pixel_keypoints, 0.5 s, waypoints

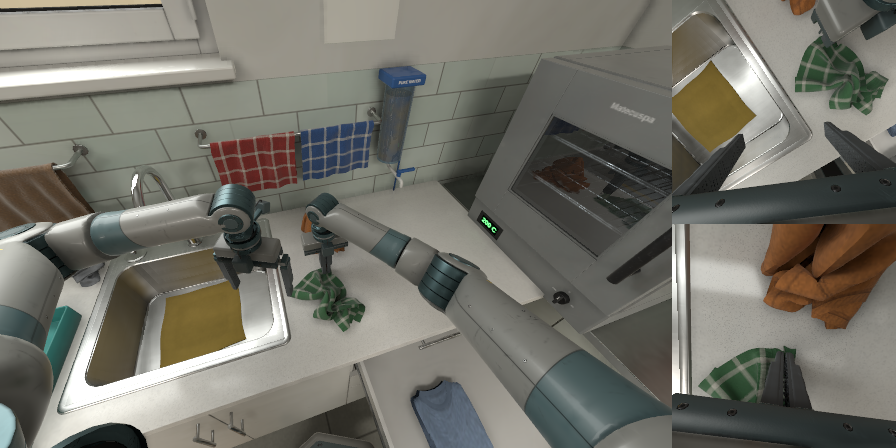R -33 146 849, 0 70 71, 96 -20 20, 3. L -183 156 649, 0 71 71, 99 10 -10, 128. Base. Head 8 45. Camera 1628, 0 -71 -71

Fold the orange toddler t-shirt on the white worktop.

R489529494488565496491564494 L415547501455597501398586500 B500500500
